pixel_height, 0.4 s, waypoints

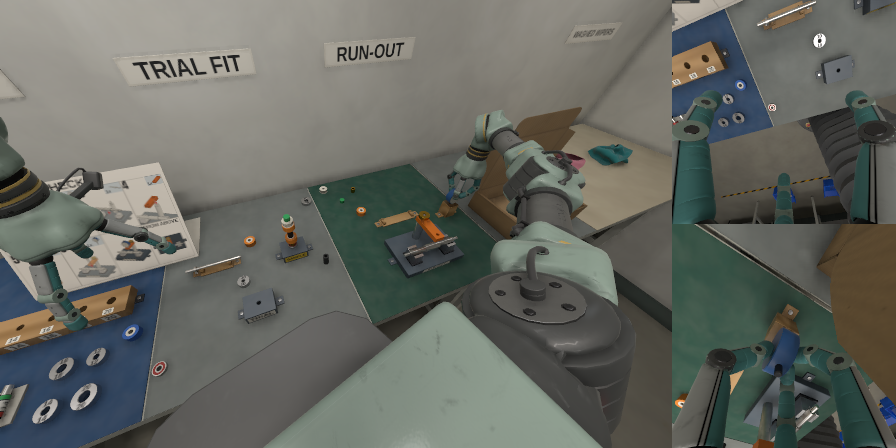R 429 512 620, 0 100 0, 36 0 -93, 18, tips 0 -22 147, 10 11 144, -10 11 144. L -366 321 194, -1 100 0, 83 0 55, 142, tips 0 82 147, 71 -41 147, -71 -41 147. Base. Camera 612, 0 73 68, 100 0 0

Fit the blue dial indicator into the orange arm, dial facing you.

R457190115500500500493t500532481i480478482m520478483 L111269292500500500500 B500500500
